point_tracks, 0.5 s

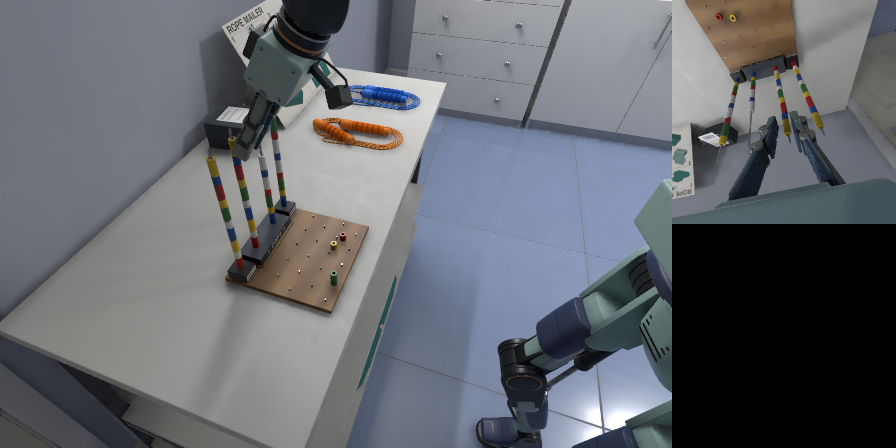R -130 -125 595, -47 50 73, -34 65 -67, 23. Camera 1379, -1 -72 -70
0: (277.9, 79.1, 0.508)
1: (255.8, 133.0, 0.609)
2: (241.7, 147.8, 0.580)

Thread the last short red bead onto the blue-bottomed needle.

0: (334.8, 118.4, 0.577)
1: (301.1, 165.7, 0.669)
2: (297.0, 181.4, 0.638)
